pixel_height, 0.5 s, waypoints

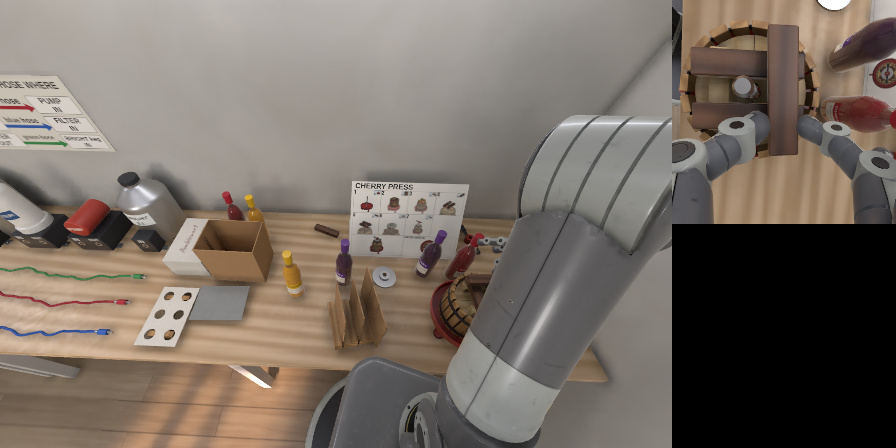R 448 591 316, -38 92 10, 3 -10 99, 21, tips 0 -24 175, 30 103 173, 0 20 178, -30 94 177. Base. Camera 841, 0 76 65, 100 0 0

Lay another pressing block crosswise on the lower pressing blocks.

R500279240498500504485t500511496i500494503m500483494r500501500 B500500500
